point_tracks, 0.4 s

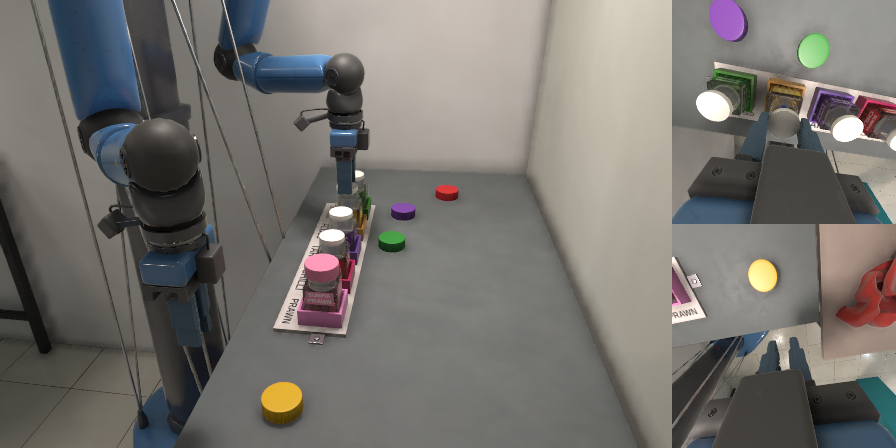R -173 128 639, 3 89 46, -16 45 -88, 17. L 22 -84 1087, 3 89 45, -16 45 -88, 43. Base. Camera 541, -2 -89 -45
0: (177.0, 242.1, 0.584)
1: (199.2, 318.6, 0.655)
2: (187.0, 337.8, 0.623)
10: (344.6, 126.1, 1.032)
11: (343.6, 188.4, 1.059)
12: (347.8, 176.7, 1.114)
base: (0.000, 0.000, 0.000)

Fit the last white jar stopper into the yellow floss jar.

0: (177.3, 242.3, 0.584)
1: (199.5, 318.8, 0.655)
2: (187.3, 338.0, 0.622)
10: (345.1, 131.2, 1.037)
11: (344.5, 191.9, 1.070)
12: (347.8, 182.5, 1.113)
